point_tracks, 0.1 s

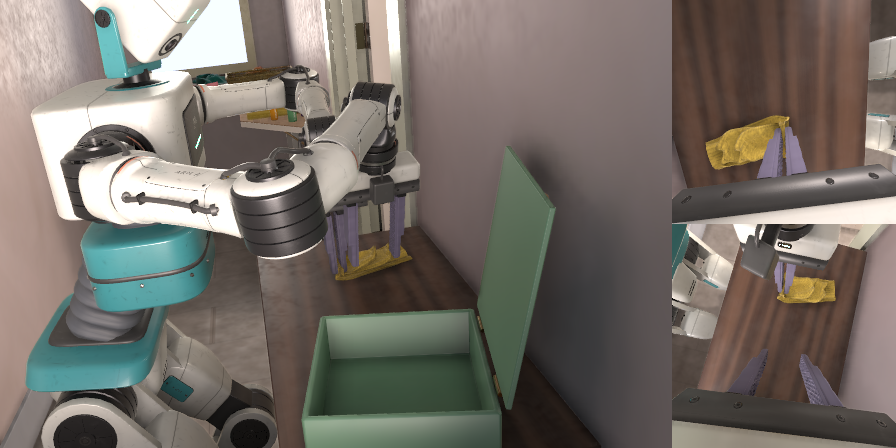R 62 46 1020, 4 82 58, 96 -19 21, 59. L 4 80 1211, 11 93 36, -97 18 -17, 6. Base. Camera 532, -10 -93 -36
0: (373.2, 188.8, 0.951)
1: (350.2, 256.3, 1.012)
2: (396.2, 246.6, 1.029)
10: (330.4, 206.0, 1.168)
11: (330.6, 265.7, 1.209)
12: (343.9, 263.1, 1.213)
base: (0.000, 0.000, 0.000)

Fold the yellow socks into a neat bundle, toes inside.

0: (373.5, 189.0, 0.952)
1: (350.4, 256.4, 1.012)
2: (396.4, 246.7, 1.029)
10: (331.4, 204.8, 1.169)
11: (331.1, 264.3, 1.210)
12: (344.1, 261.9, 1.215)
